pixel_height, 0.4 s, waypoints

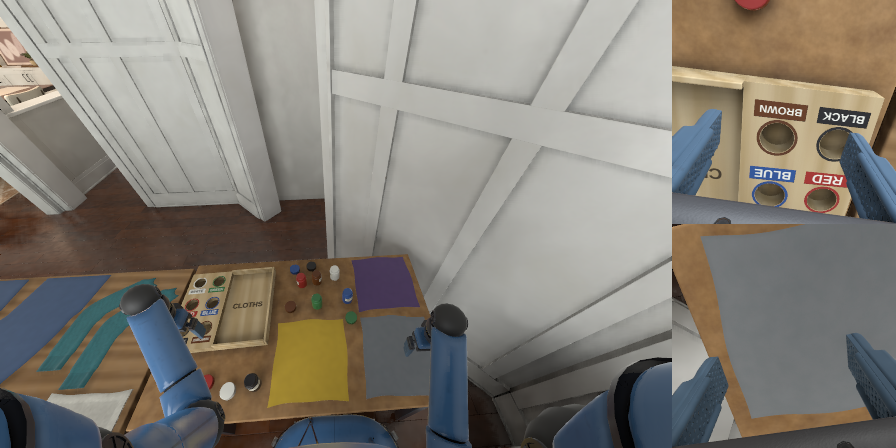R 265 763 219, 0 100 0, -100 0 -4, 94. L -482 740 261, 0 100 0, -100 0 -4, 94. Base. Camera 875, 0 70 71, 100 1 0

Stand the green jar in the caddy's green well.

R423349114500500500500 L184333137500500500500 B550523456
